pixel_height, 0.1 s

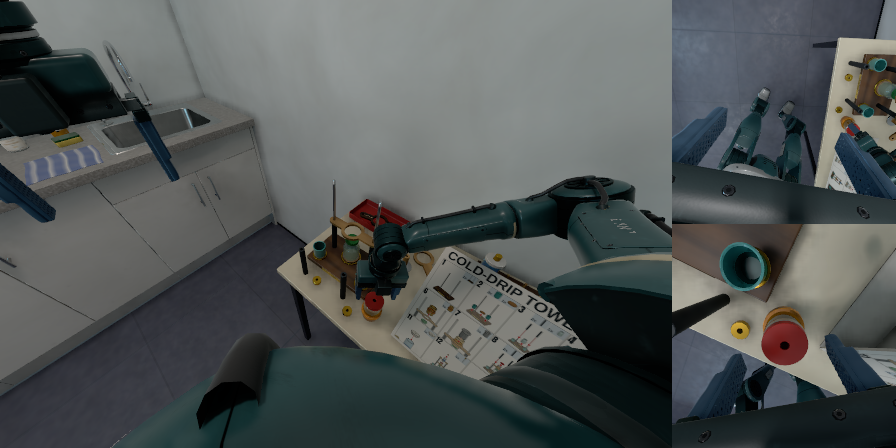R 104 545 285, -1 100 0, 100 1 0, 81. L -258 151 212, 0 100 0, 79 0 61, 110. Base. Head -18 45. Camera 665, 0 71 71, 100 0 0

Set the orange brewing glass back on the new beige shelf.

R373298096500500500495 L110186514 B500500500 E500500
